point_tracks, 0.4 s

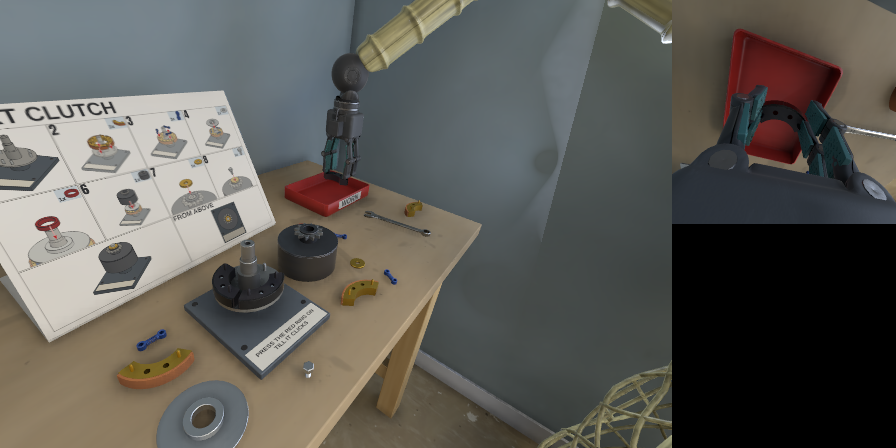R 10 -153 847, -10 86 50, 81 36 -47, 53. Camera 375, 10 -86 -50
0: (343.7, 121.4, 0.787)
1: (328.0, 162.9, 0.864)
2: (349.9, 170.5, 0.830)

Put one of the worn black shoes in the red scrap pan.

0: (346.2, 131.1, 0.835)
1: (332.6, 170.0, 0.911)
2: (350.3, 176.6, 0.880)
